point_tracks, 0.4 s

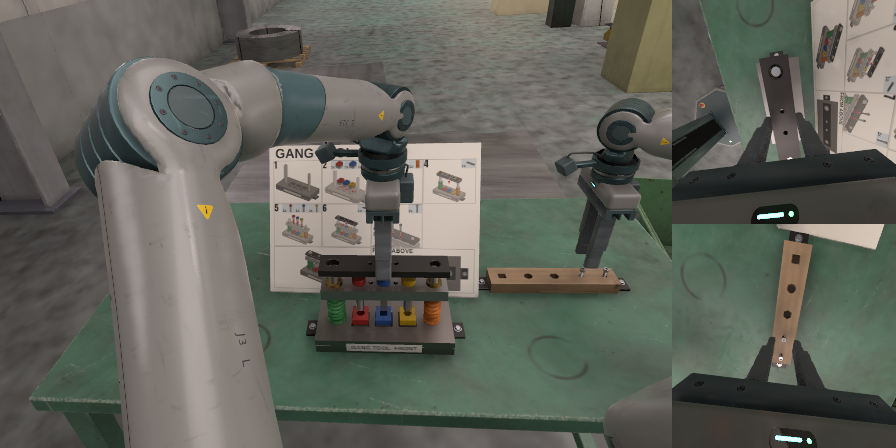R 479 59 860, 6 84 54, 9 -54 83, 33. L 79 64 750, 6 84 54, 9 -55 83, 44. Base. Camera 1485, -7 -84 -54
0: (602.8, 199.1, 0.795)
1: (592.0, 262.4, 0.838)
2: (581.6, 245.7, 0.882)
10: (382.0, 198.7, 0.685)
11: (382.6, 249.9, 0.777)
12: (382.4, 273.6, 0.724)
base: (0.000, 0.000, 0.000)

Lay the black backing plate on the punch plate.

0: (602.8, 199.2, 0.795)
1: (592.1, 262.4, 0.838)
2: (581.7, 245.7, 0.882)
10: (382.4, 204.3, 0.690)
11: (382.9, 256.4, 0.777)
12: (382.8, 276.5, 0.732)
